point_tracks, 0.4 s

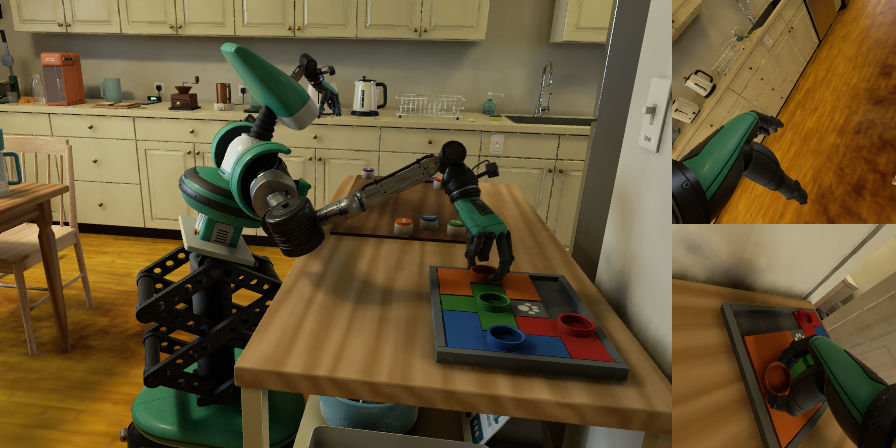R 284 85 970, -4 96 29, 53 27 -81, 46, tips 16 14 124, 24 76 125, 6 75 125, -10 43 56, -22 42 51. L -27 -433 2012, -2 95 32, -66 23 -72, 96, tips 15 12 123, 21 -106 124, 4 -106 125, -12 -107 122, -28 -104 102. Base. Camera 1284, 2 -95 -32
0: (491.9, 206.9, 0.935)
1: (471.0, 261.9, 0.997)
2: (497.6, 273.7, 0.944)
3: (0.016, 0.014, 0.124)
4: (0.024, 0.076, 0.125)
5: (0.006, 0.075, 0.125)
6: (-0.010, 0.043, 0.056)
7: (-0.022, 0.042, 0.051)
10: (328.6, 81.9, 1.974)
11: (318.0, 114.4, 1.970)
12: (337.6, 112.4, 2.053)
13: (0.015, 0.012, 0.123)
14: (0.021, -0.106, 0.124)
15: (0.004, -0.106, 0.125)
16: (-0.012, -0.107, 0.122)
17: (-0.028, -0.104, 0.102)
base: (0.000, 0.000, 0.000)

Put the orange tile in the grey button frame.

0: (492.0, 207.4, 0.935)
1: (470.9, 262.4, 0.998)
2: (497.8, 274.3, 0.944)
3: (0.016, 0.013, 0.124)
4: (0.024, 0.078, 0.125)
5: (0.006, 0.076, 0.126)
6: (-0.011, 0.042, 0.056)
10: (328.5, 82.0, 1.974)
11: (318.0, 114.5, 1.970)
12: (337.6, 112.5, 2.054)
